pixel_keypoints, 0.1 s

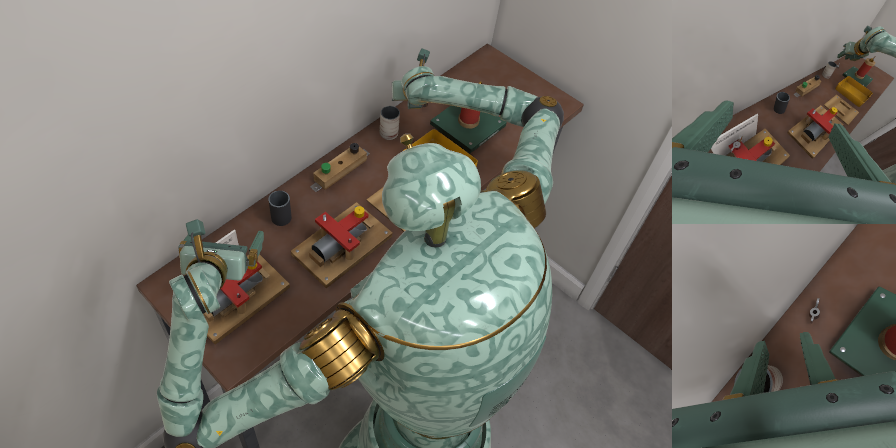R 196 -344 1875, -1 -9 100, 100 -2 1, 37. L -205 21 1348, 13 -45 88, 99 10 -10, 110. Base. Camera 1440, -1 -58 -81

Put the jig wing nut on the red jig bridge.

R585281517572293517593294515 L374563500 B500500500
